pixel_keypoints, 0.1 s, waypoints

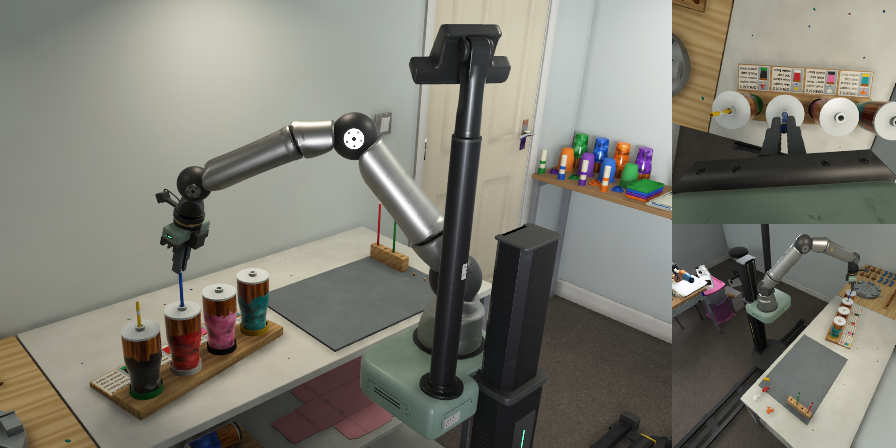R -366 99 1539, -26 83 48, 49 -32 81, 7. Base. Camera 986, 2 -93 -38

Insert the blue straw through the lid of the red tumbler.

R353530513342594515348589511 B500501500
